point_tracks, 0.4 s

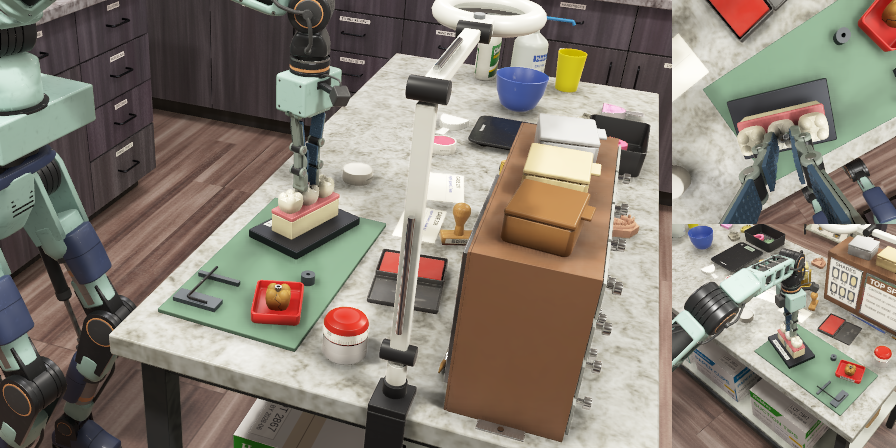R -50 -81 1356, -5 88 48, -61 35 -71, 17. Base. Camera 701, 5 -87 -48
0: (307.4, 107.3, 1.299)
1: (312.3, 171.6, 1.370)
2: (298.3, 178.5, 1.343)
base: (0.000, 0.000, 0.000)

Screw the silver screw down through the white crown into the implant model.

0: (307.8, 102.8, 1.295)
1: (310.1, 169.0, 1.359)
2: (302.5, 172.7, 1.345)
